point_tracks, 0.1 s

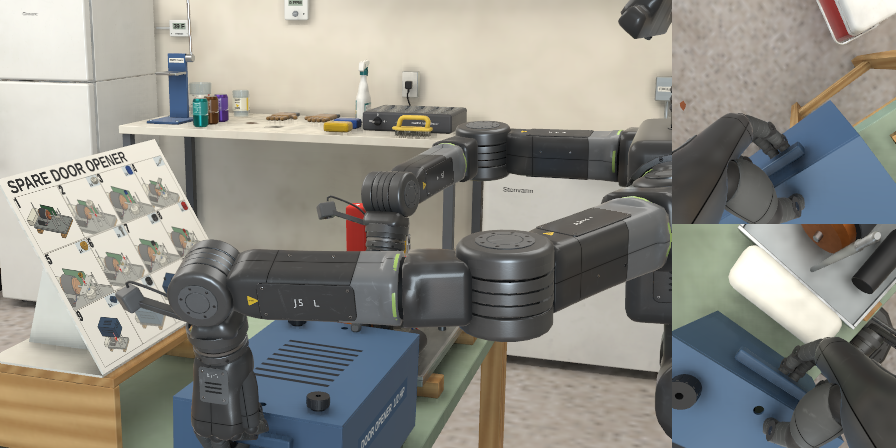R 35 166 1461, -27 73 -63, 19 68 70, 42, tips 15 19 124, 24 77 125, 7 77 125, -10 40 60, -21 40 54. L -112 230 1168, 28 38 88, 19 -92 33, 42, tips 14 -20 124, 24 -76 125, 6 -76 125, -9 -40 60, -21 -40 54. Base. Camera 630, 0 -98 -22
0: (379.1, 273.7, 1.536)
1: (355.3, 322.5, 1.439)
2: (362.7, 348.0, 1.483)
3: (0.015, 0.019, 0.124)
4: (0.024, 0.077, 0.125)
5: (0.007, 0.077, 0.125)
6: (-0.010, 0.040, 0.060)
7: (-0.021, 0.040, 0.054)
10: (199.1, 394.9, 1.062)
11: (245.4, 392.1, 1.178)
12: (233.9, 443.7, 1.158)
13: (0.014, -0.020, 0.124)
14: (0.024, -0.076, 0.125)
15: (0.006, -0.076, 0.125)
16: (-0.009, -0.040, 0.060)
17: (-0.021, -0.040, 0.054)
base: (0.000, 0.000, 0.000)

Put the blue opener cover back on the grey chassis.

0: (379.8, 245.9, 1.526)
1: (356.7, 296.9, 1.435)
2: (362.4, 316.8, 1.468)
3: (0.017, 0.046, 0.116)
4: (0.023, 0.061, 0.122)
5: (0.006, 0.060, 0.120)
6: (-0.010, 0.041, 0.057)
7: (-0.021, 0.041, 0.052)
10: (198.5, 356.7, 1.053)
11: (243.7, 364.5, 1.167)
12: (234.8, 403.4, 1.151)
13: (0.017, -0.045, 0.117)
14: (0.023, -0.060, 0.122)
15: (0.005, -0.060, 0.121)
16: (-0.009, -0.041, 0.057)
17: (-0.021, -0.040, 0.053)
